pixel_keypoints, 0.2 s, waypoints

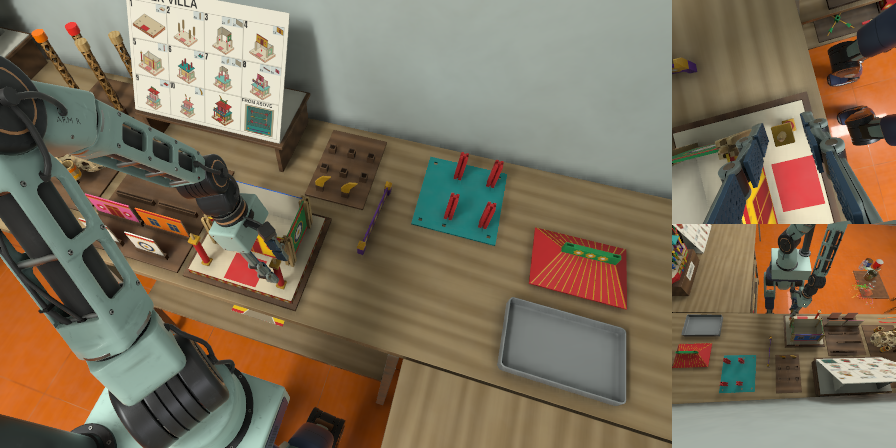R -129 85 939, 32 58 75, -32 81 -49, 42. Base. Camera 1745, -3 -53 -85

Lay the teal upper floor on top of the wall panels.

R406485438440519445427558443 B500500500
